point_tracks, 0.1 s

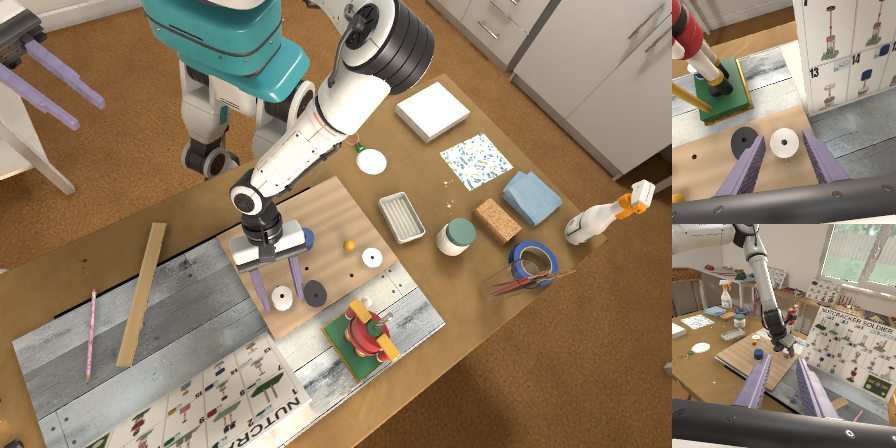R -387 -175 550, 75 62 25, -49 76 -42, 40. L -110 151 745, 9 79 61, -92 30 -26, 60. Base. Camera 801, 11 -42 -90
0: (5.2, 50.9, 0.520)
1: (96.9, 96.5, 0.563)
2: (65.9, 121.3, 0.537)
10: (270.0, 253.3, 0.672)
11: (263.0, 303.2, 0.734)
12: (299.9, 289.5, 0.755)
base: (0.000, 0.000, 0.000)

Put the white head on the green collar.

0: (5.2, 50.8, 0.520)
1: (96.9, 96.3, 0.563)
2: (66.0, 121.1, 0.537)
10: (269.5, 253.9, 0.674)
11: (272.0, 300.1, 0.742)
12: (290.4, 293.2, 0.752)
